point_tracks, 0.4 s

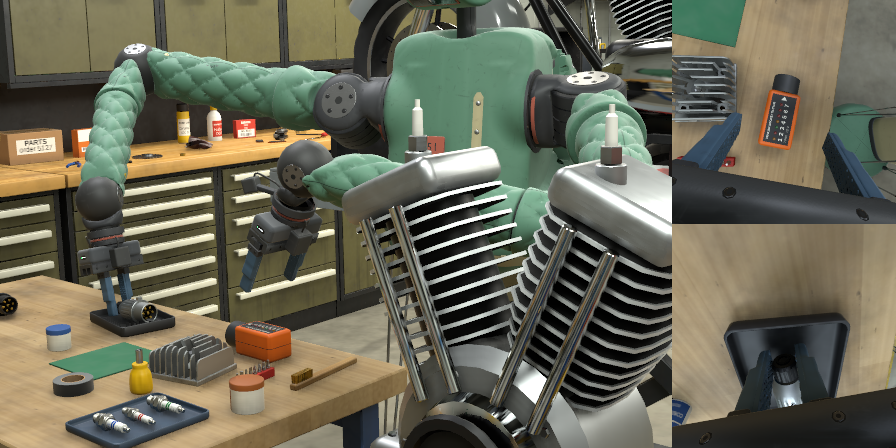R -408 159 1939, 18 98 2, 71 -15 69, 23. L -108 87 1663, -30 82 48, 70 -15 70, 85. Camera 517, -3 -98 -18
0: (107.2, 244.7, 1.936)
1: (109.3, 309.3, 1.924)
2: (128.9, 304.7, 1.954)
10: (288.8, 215.6, 1.605)
11: (291.7, 270.6, 1.700)
12: (243.6, 283.0, 1.627)

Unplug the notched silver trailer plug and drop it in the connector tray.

0: (107.7, 246.4, 1.937)
1: (115.0, 309.8, 1.932)
2: (124.0, 307.7, 1.946)
10: (288.9, 215.6, 1.605)
11: (291.8, 270.6, 1.700)
12: (243.7, 283.0, 1.627)
